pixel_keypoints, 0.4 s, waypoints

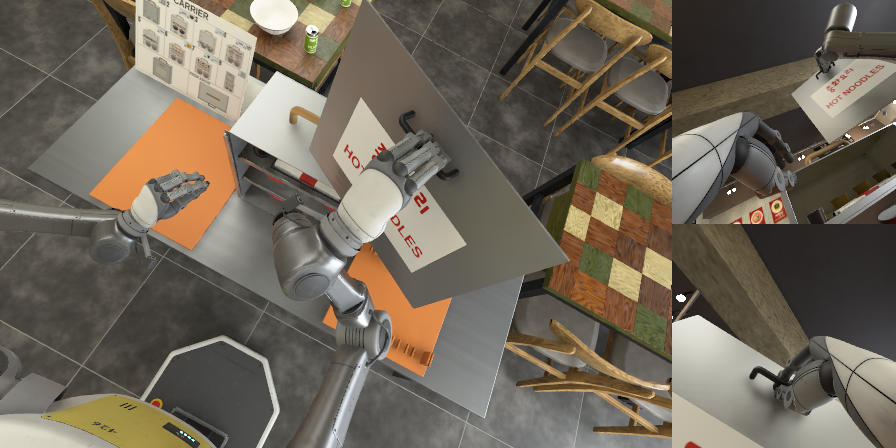R 121 -102 455, 75 -54 38, 20 -35 -91, 0, tips 19 50 132, 24 57 135, 5 48 132, -11 53 130. L -306 -86 765, 72 -46 52, -33 44 84, 12, tips 16 -37 134, 25 -65 136, 7 -64 136, -11 -43 72. Base. Camera 1077, 17 -33 -93

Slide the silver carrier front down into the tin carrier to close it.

R459414516502330527506311519t504535477i495475486m500495497r500502502 L311476500364448504364435496t500501500i500499499m500500500r500500500 B500500500
